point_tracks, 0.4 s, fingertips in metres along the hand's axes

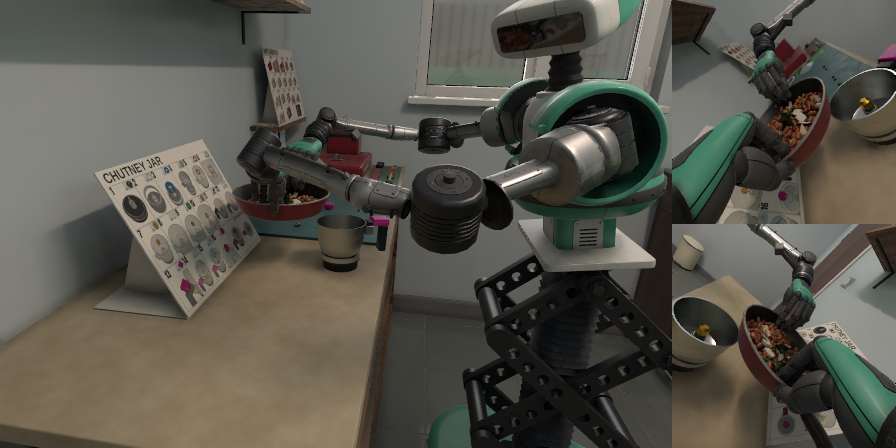R -89 -98 1171, -24 97 -2, -24 -8 -97, 0, tips 15 41 124, 20 53 126, 5 53 125, -12 55 121, -27 53 108. L -130 -33 977, -13 77 63, -8 62 -78, 0, tips 16 -41 124, 22 -52 126, 4 -53 125, -12 -57 121, -27 -58 109. Base. Camera 1244, 3 -95 -32
0: (311.1, 138.3, 1.173)
1: (300.9, 184.9, 1.181)
2: (298.4, 183.6, 1.161)
3 thumb: (0.015, 0.041, 0.124)
4 index: (0.020, 0.053, 0.126)
5 middle: (0.005, 0.053, 0.125)
6 ring: (-0.012, 0.055, 0.121)
7 little: (-0.027, 0.053, 0.108)
10: (276.2, 158.5, 0.902)
11: (272.8, 210.0, 0.969)
12: (274.5, 204.4, 0.985)
13 thumb: (0.016, -0.041, 0.124)
14 index: (0.022, -0.052, 0.126)
15 middle: (0.004, -0.053, 0.125)
16 ring: (-0.012, -0.057, 0.121)
17 little: (-0.027, -0.058, 0.109)
base: (0.000, 0.000, 0.000)

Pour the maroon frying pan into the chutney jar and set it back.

0: (331.2, 135.3, 1.163)
1: (307.7, 177.2, 1.171)
2: (306.2, 175.8, 1.152)
3 thumb: (0.019, 0.076, 0.105)
4 index: (0.019, 0.029, 0.114)
5 middle: (0.005, 0.043, 0.120)
6 ring: (-0.012, 0.052, 0.120)
10: (302.0, 155.7, 0.890)
11: (280.8, 201.7, 0.960)
12: (283.5, 196.1, 0.975)
13 thumb: (0.022, -0.074, 0.106)
14 index: (0.019, -0.030, 0.114)
15 middle: (0.005, -0.043, 0.119)
16 ring: (-0.012, -0.055, 0.120)
